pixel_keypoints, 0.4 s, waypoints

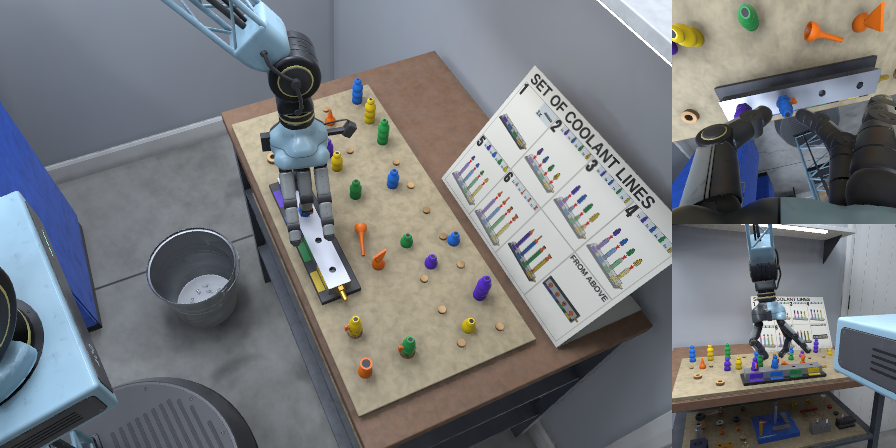R -62 -60 1066, 2 66 75, 18 74 -65, 31, tips 0 -28 176, 30 114 166, 0 26 178, -30 115 166. Base. Camera 957, 0 -56 -83

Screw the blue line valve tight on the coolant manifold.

R454386496454444495477459505t500499500i500511490m500501500r500510492 B500500500
